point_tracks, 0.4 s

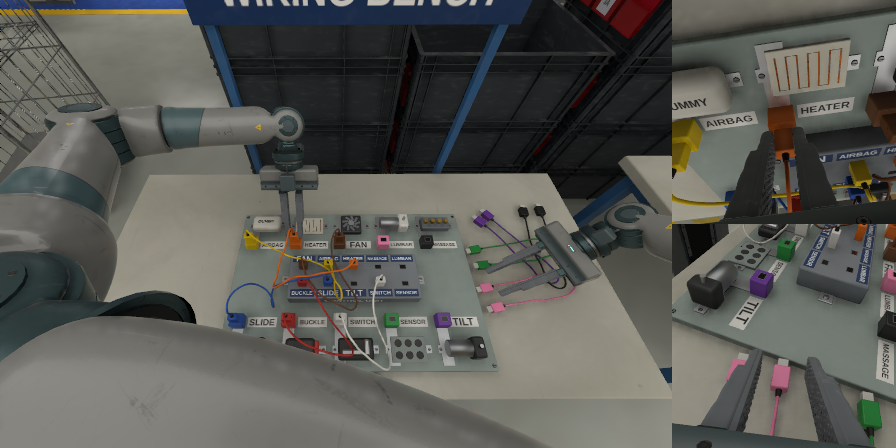R 378 132 634, -76 50 41, -25 -82 52, 45. L -106 20 692, 0 91 42, 100 -1 0, 19. Base. Head 19 57. Camera 645, 0 -54 -84
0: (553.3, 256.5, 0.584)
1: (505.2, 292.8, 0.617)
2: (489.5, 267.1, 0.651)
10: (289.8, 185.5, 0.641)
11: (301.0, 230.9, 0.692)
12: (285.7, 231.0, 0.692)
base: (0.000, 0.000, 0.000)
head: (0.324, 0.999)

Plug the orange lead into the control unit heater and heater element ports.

0: (552.8, 255.9, 0.586)
1: (504.8, 292.2, 0.618)
2: (489.2, 266.6, 0.652)
10: (289.5, 185.8, 0.639)
11: (297.1, 231.1, 0.691)
12: (289.2, 231.1, 0.691)
base: (0.000, 0.000, -0.001)
